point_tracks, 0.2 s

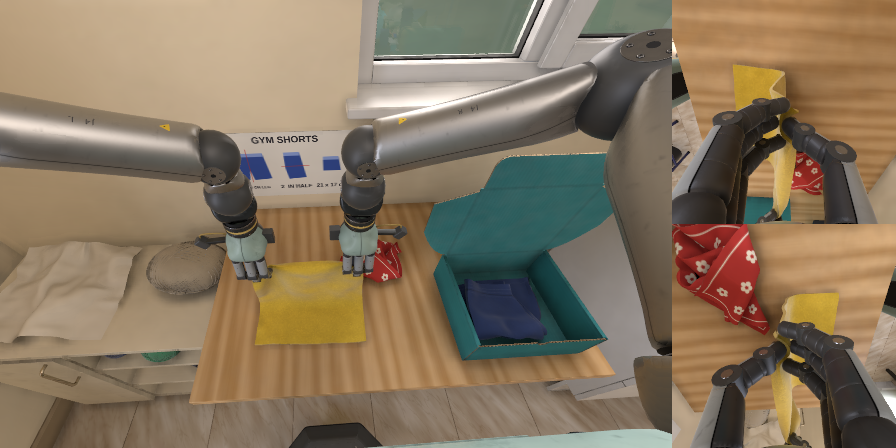R 44 92 639, 0 66 75, 7 75 -66, 1, tips 0 -6 143, 23 3 145, 0 12 148, -23 4 144. L -176 103 630, 0 66 75, -7 -75 66, 2, tips 0 7 143, 23 -3 144, 0 -13 148, -23 -3 144. Base. Camera 715, 0 -66 -75
0: (357.3, 229.3, 0.550)
1: (353.5, 259.1, 0.646)
2: (354.5, 266.7, 0.632)
3: (0.000, -0.006, 0.143)
4: (0.023, 0.003, 0.145)
5: (0.000, 0.012, 0.148)
6: (-0.023, 0.004, 0.144)
10: (245.0, 234.8, 0.540)
11: (258.6, 264.0, 0.637)
12: (257.4, 272.1, 0.623)
13: (0.000, 0.007, 0.143)
14: (0.023, -0.003, 0.144)
15: (0.000, -0.013, 0.148)
16: (-0.023, -0.003, 0.144)
base: (0.000, 0.000, 0.000)

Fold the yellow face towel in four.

0: (355.9, 231.6, 0.569)
1: (352.4, 260.2, 0.665)
2: (353.3, 267.3, 0.652)
3: (0.000, 0.000, 0.140)
4: (0.023, 0.003, 0.144)
5: (0.000, 0.003, 0.144)
10: (247.4, 237.0, 0.560)
11: (260.2, 265.1, 0.656)
12: (259.2, 272.4, 0.643)
13: (0.000, 0.000, 0.140)
14: (0.023, -0.004, 0.145)
15: (0.000, -0.002, 0.144)
